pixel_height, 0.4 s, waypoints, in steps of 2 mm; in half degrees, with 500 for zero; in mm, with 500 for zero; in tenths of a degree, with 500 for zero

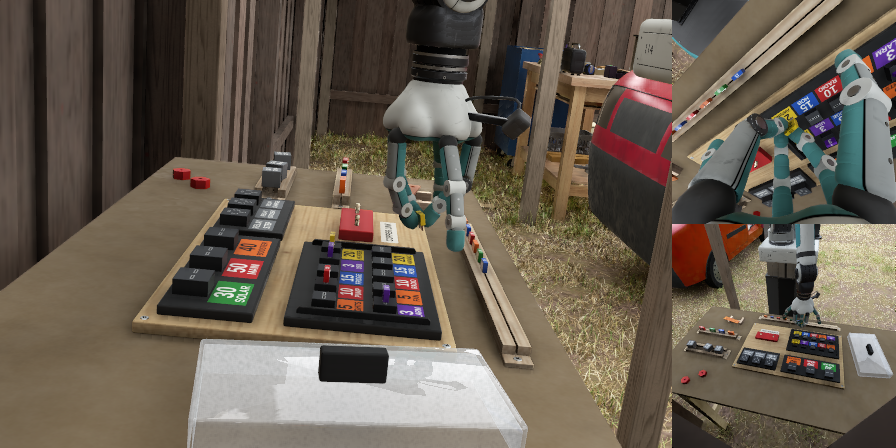R 114 214 854, 0 100 0, -100 0 4, 0, tips 0 -6 145, 88 -29 145, 5 10 147, -7 3 145, -88 -29 145. Base. Camera 1153, 2 26 96, 100 -8 0

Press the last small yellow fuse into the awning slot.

R486246457499500499500t500508495i501500500m495488493r506498497l499500500 B500500500
